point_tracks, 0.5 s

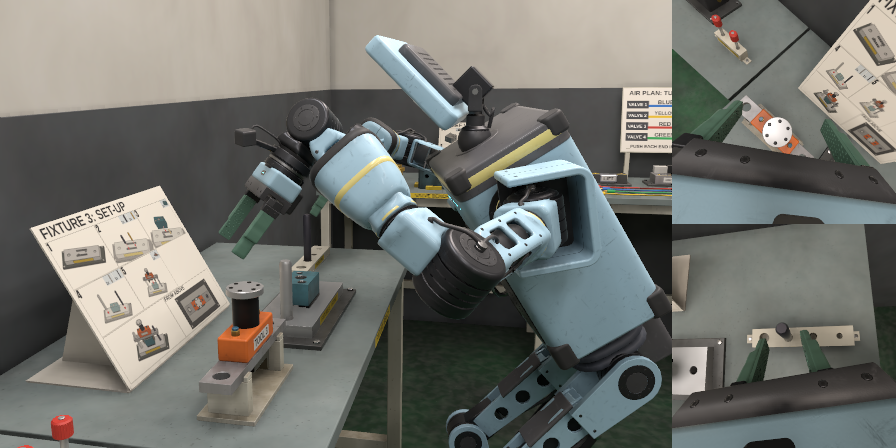R -51 -39 1703, -55 81 22, 5 -23 97, 45. L -153 23 993, -58 81 -2, -32 -21 92, 110. Base. Camera 490, -1 -98 -22
0: (341.0, 169.5, 1.677)
1: (314.5, 210.5, 1.671)
2: (316.3, 205.3, 1.734)
10: (280.2, 173.6, 0.995)
11: (226.5, 228.7, 1.053)
12: (241.8, 248.8, 0.933)
base: (0.000, 0.000, 0.000)

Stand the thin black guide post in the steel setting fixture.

0: (334.5, 179.7, 1.683)
1: (308.0, 220.5, 1.678)
2: (310.1, 214.9, 1.740)
10: (280.3, 173.6, 0.995)
11: (226.7, 228.7, 1.053)
12: (241.9, 248.8, 0.933)
